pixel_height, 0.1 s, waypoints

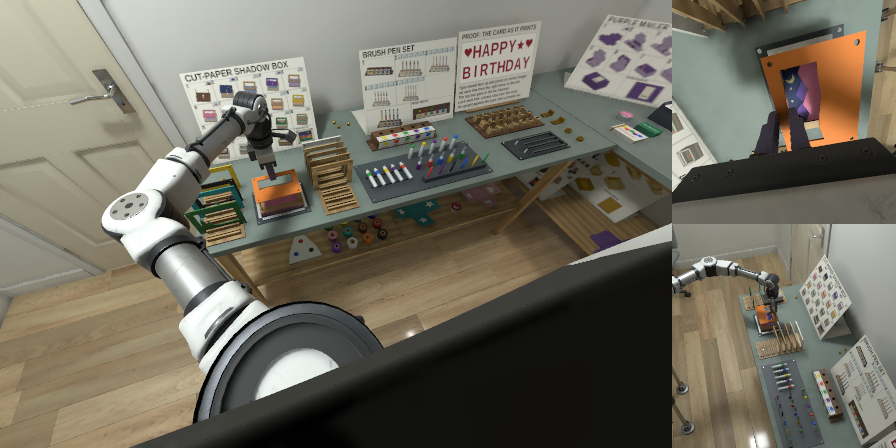R -205 556 578, 2 100 1, 32 1 -95, 15. Base. Camera 644, 0 82 57, 100 0 0

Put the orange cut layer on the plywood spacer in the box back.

R272176075501500500485 B500500501
